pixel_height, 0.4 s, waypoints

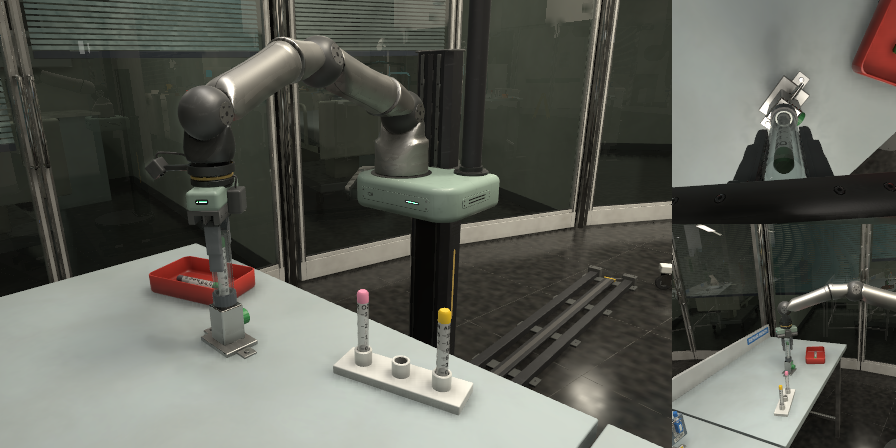R -188 277 730, 0 100 0, 7 0 100, 31. Camera 425, -1 29 96, 100 3 0

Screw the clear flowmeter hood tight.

R221258148500602500490
